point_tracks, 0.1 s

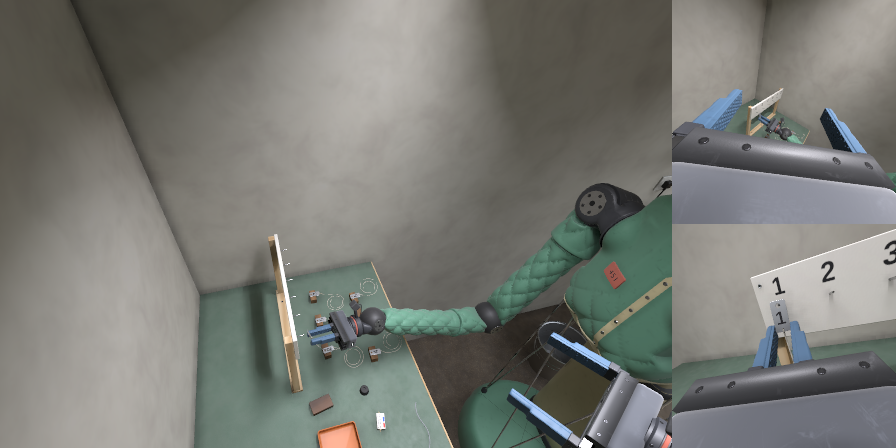R -69 340 1040, -90 12 -41, -39 -61 69, 19. L 286 205 490, -66 -42 62, 74 -48 47, 110. Camera 1203, 0 -74 -68
0: (347.7, 326.7, 1.089)
1: (314.3, 342.0, 1.026)
2: (309.8, 331.2, 1.053)
10: (641.2, 437.0, 0.415)
11: (558.7, 339.4, 0.520)
12: (515.0, 401.8, 0.460)

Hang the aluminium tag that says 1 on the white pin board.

0: (346.2, 327.2, 1.087)
1: (311.5, 339.8, 1.031)
2: (309.2, 334.3, 1.045)
10: (641.1, 436.9, 0.415)
11: (558.5, 339.4, 0.520)
12: (515.0, 401.8, 0.459)
